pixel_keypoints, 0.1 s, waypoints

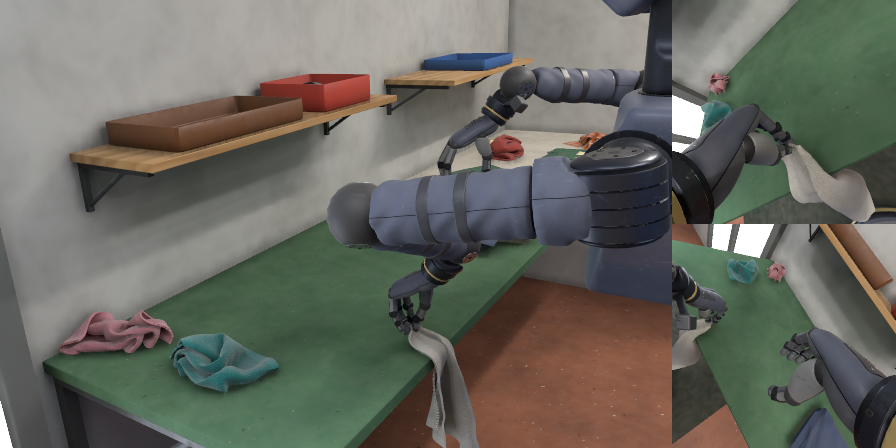R 282 -96 1374, 6 95 32, -100 4 6, 52, tips 15 13 125, 21 81 126, 4 80 125, -12 81 122, -27 83 110. L 154 199 1270, 5 95 32, 82 14 -55, 0, tips 13 -42 124, 22 -51 126, 8 -53 127, -13 -47 122, -28 -49 109. Base. Camera 647, -5 -95 -32

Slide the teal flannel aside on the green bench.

R629349501645431500614432500t500500500i500499500m500500500r500500500l500500500 L566562509571646509562643509t508457472i496528486m496515492r500499500l500498500 B499500500
